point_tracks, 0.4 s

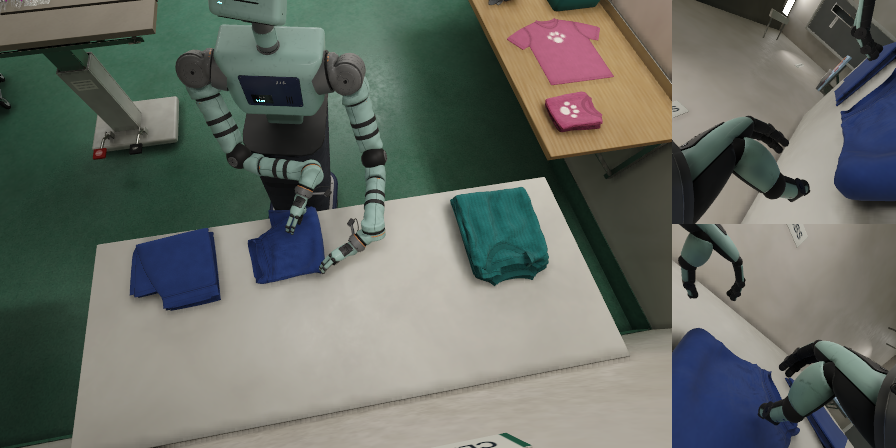R -147 10 1123, -21 75 62, -36 53 -77, 49, tips 13 8 104, 17 70 106, 3 70 105. L -26 144 1066, -45 65 62, 64 -25 73, 50, tips 13 -8 104, 17 -71 105, 3 -70 105. Base. Camera 1147, 0 -37 -93
0: (299.1, 199.0, 1.049)
1: (298.7, 220.7, 1.150)
2: (289.8, 230.9, 1.096)
3: (0.013, 0.008, 0.104)
4: (0.017, 0.070, 0.106)
5: (0.003, 0.070, 0.105)
10: (343.8, 243.9, 0.992)
11: (334.1, 261.5, 1.091)
12: (320.7, 268.7, 1.041)
13: (0.013, -0.008, 0.104)
14: (0.017, -0.071, 0.105)
15: (0.003, -0.070, 0.105)
base: (0.000, 0.000, 0.000)

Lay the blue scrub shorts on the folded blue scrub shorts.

0: (299.9, 198.9, 1.049)
1: (299.4, 220.6, 1.150)
2: (290.5, 230.8, 1.096)
3: (0.013, 0.009, 0.104)
10: (344.7, 243.8, 0.992)
11: (334.8, 261.4, 1.092)
12: (321.5, 268.6, 1.041)
base: (-0.044, 0.111, -0.195)
